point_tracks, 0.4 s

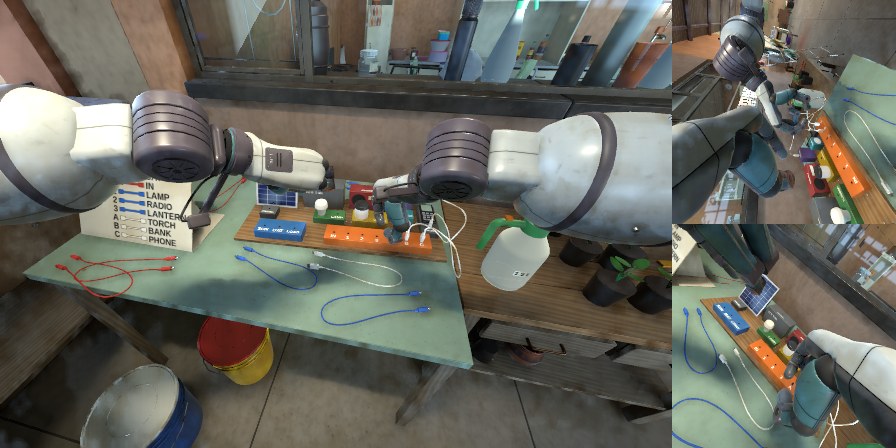R 111 14 550, 0 75 66, -22 -64 74, 9, tips 24 37 133, 26 79 135, 9 54 93. L -48 -76 499, 16 5 99, -99 4 15, 11, tips 22 -36 153, 24 -81 155, 9 -54 92. Base. Camera 577, 0 -75 -66
0: (392.5, 183.2, 0.472)
1: (386.6, 233.4, 0.540)
2: (381.9, 224.9, 0.561)
3: (0.024, 0.037, 0.133)
4: (0.026, 0.079, 0.135)
5: (0.009, 0.054, 0.093)
10: (292.4, 170.4, 0.381)
11: (304.3, 186.0, 0.501)
12: (319.1, 185.0, 0.497)
13: (0.022, -0.036, 0.153)
14: (0.024, -0.081, 0.155)
15: (0.009, -0.054, 0.092)
base: (0.000, 0.000, 0.000)

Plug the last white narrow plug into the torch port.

0: (384.4, 210.2, 0.512)
1: (378.4, 253.6, 0.581)
2: (377.8, 244.9, 0.602)
4: (0.026, 0.079, 0.136)
10: (292.3, 170.3, 0.380)
11: (304.2, 185.9, 0.501)
12: (319.2, 184.9, 0.496)
14: (0.023, -0.081, 0.155)
15: (0.009, -0.054, 0.093)
